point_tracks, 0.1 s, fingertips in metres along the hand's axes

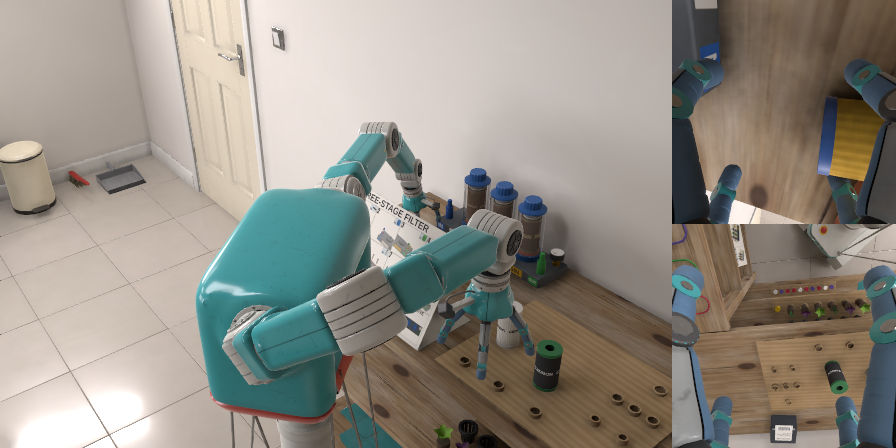R 250 200 1237, 4 85 52, 25 -51 82, 126, tips 0 -73 123, 72 0 123, 0 72 123, -72 0 123. L 261 -6 2328, 22 73 65, 0 66 -75, 105, tips 0 59 123, 59 0 123, 0 -59 123, -59 0 123. Base. Camera 1259, -5 -85 -52
0: (488.9, 284.3, 1.175)
1: (480.4, 371.9, 1.177)
2: (487.8, 315.6, 1.297)
3 thumb: (0.000, -0.073, 0.123)
4 index: (0.072, 0.000, 0.123)
5 middle: (0.000, 0.072, 0.123)
6 ring: (-0.072, 0.000, 0.123)
10: (412.3, 192.4, 2.250)
11: (419.7, 234.6, 2.281)
12: (416.3, 208.3, 2.374)
13 thumb: (0.000, 0.059, 0.123)
14 index: (0.059, 0.000, 0.123)
15 middle: (0.000, -0.059, 0.123)
16 ring: (-0.059, 0.000, 0.123)
base: (0.000, 0.000, 0.000)

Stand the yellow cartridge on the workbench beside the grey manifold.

0: (488.8, 284.4, 1.175)
1: (480.4, 372.2, 1.177)
2: (487.8, 315.8, 1.297)
10: (414.9, 193.5, 2.243)
11: (422.3, 235.9, 2.274)
12: (418.8, 209.3, 2.368)
14 index: (0.060, 0.000, 0.123)
15 middle: (0.000, -0.060, 0.123)
16 ring: (-0.060, 0.000, 0.123)
